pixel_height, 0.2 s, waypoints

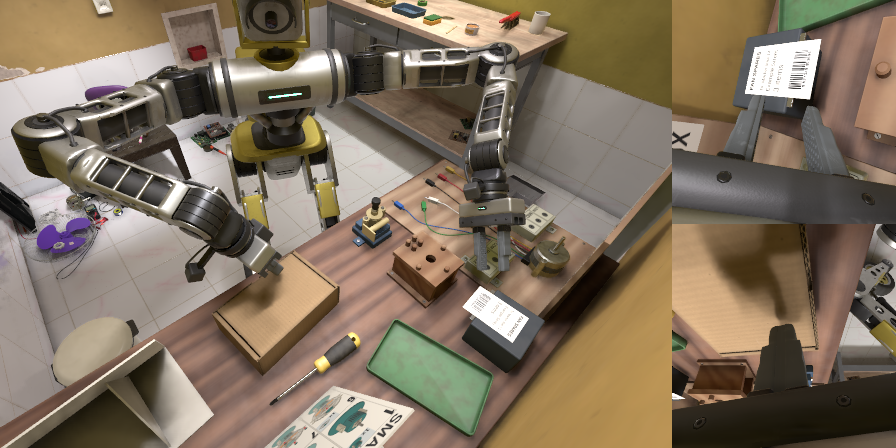R -106 551 398, 38 90 21, -72 15 68, 0. L 309 539 402, 2 62 -78, -53 67 52, 35. Base. Camera 647, 1 73 68, 100 -2 0

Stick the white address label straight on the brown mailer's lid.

R274267096 L490268096 B500500500
